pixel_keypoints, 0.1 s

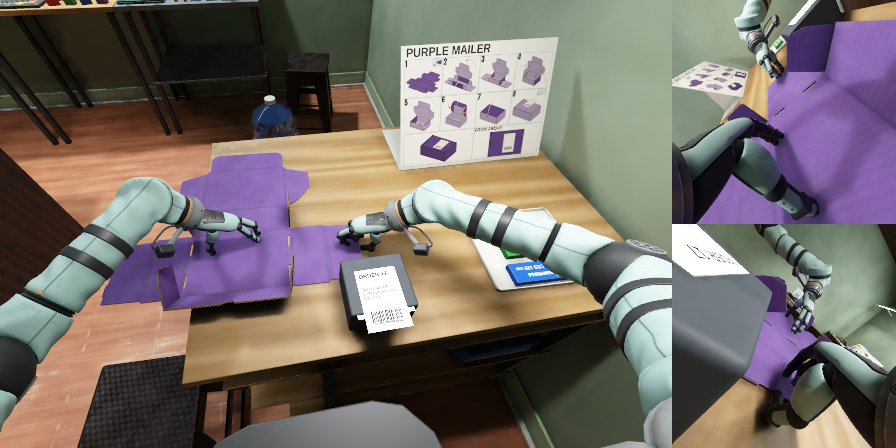R 40 52 681, -27 62 73, -96 -27 -12, 13, tips 14 21 91, 14 56 91, 5 36 62. L -222 46 667, 1 61 79, -93 30 -22, 81, tips 13 9 102, 17 -89 104, 3 -89 105. Base. Head -10 46. Camera 1388, 2 -62 -78

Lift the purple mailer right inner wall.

R534481500520535499511531501t503505499i500500500m500500500 L383481514376545510421523511t500498500i500501500m499501501 B500500500
